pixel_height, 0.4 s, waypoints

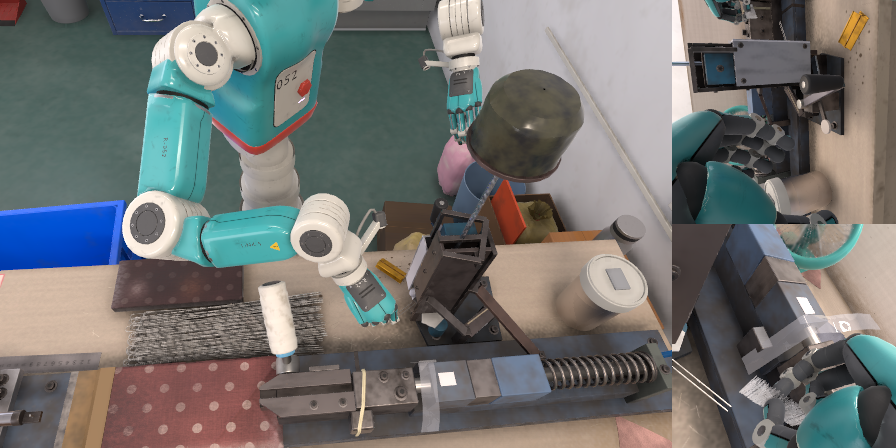R 92 543 231, 21 97 13, 59 -2 -80, 0, tips 11 25 71, 12 35 73, 4 29 43, -6 28 38, -14 27 35. L 236 485 518, 46 87 -18, 35 0 94, 41, tips 10 -5 82, 14 -56 82, 3 -56 83, -8 -56 80, -18 -57 72. Camera 668, 5 83 56, 100 -6 0

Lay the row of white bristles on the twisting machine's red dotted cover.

R280309211472528488500t500504498i501496497m500500501r500500500l500500500 L464128183500500500499t500500500i500500500m500500500l499500500
